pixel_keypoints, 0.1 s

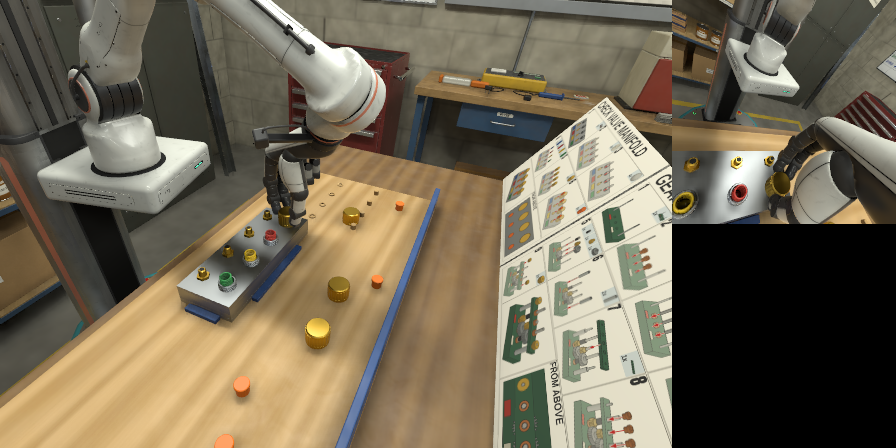R -94 -27 673, -8 82 57, -51 -53 68, 31, tips 19 39 176, 34 91 178, 9 92 178, -15 60 80, -31 59 72. Base. Camera 454, 6 -81 -58

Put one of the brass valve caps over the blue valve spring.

R450393498458490494446469501t499498500i500500500m500500500r500500500l501499501 B500500500
